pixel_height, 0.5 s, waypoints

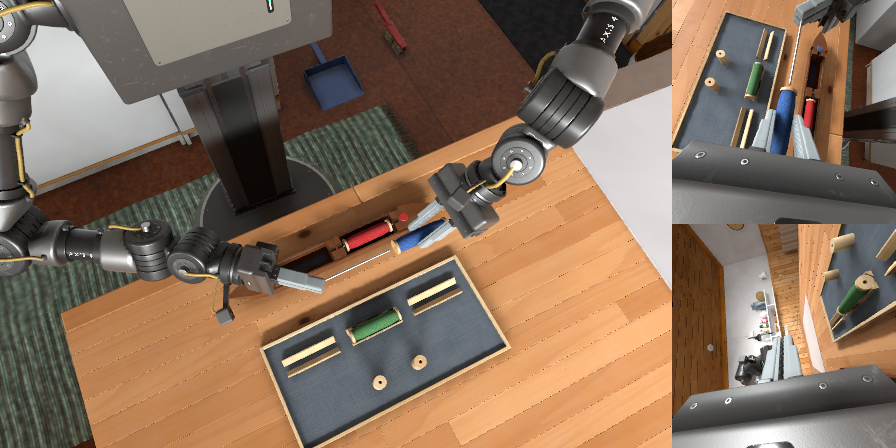R -30 774 210, 97 0 -24, 0 100 0, 3. L 145 763 296, -56 78 -27, -44 0 90, 24. Base. Camera 935, 0 93 38, 100 0 0

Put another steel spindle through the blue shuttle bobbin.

R316284161500500500497 L353264172499500500476 B500500500
